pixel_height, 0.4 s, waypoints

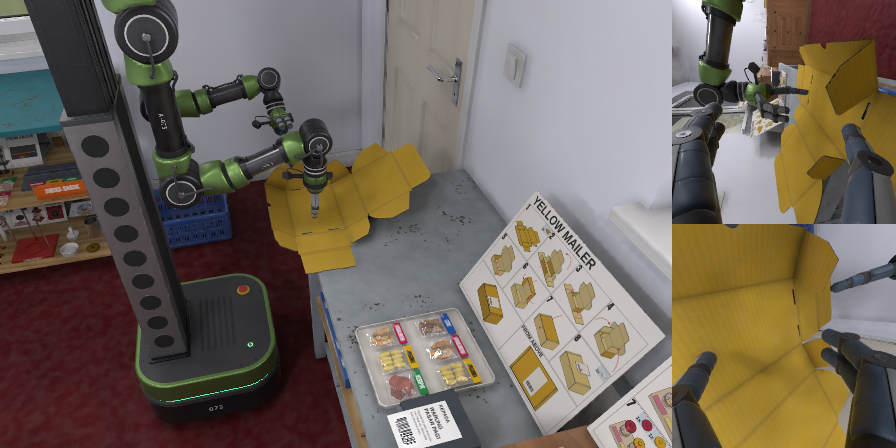R -90 889 1259, -11 74 66, -5 -67 74, 114, tips 0 -82 138, 12 49 147, -12 49 147. L -164 834 1400, 29 19 -94, 1 98 20, 126, tips 0 75 146, 12 -74 146, -12 -74 146. Base. Camera 977, -2 63 77, 100 3 0

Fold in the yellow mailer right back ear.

R324202129557483492513t500506507i500525499m500525499 L308162123537496519500t500500500i500500500m500500500 B500500500
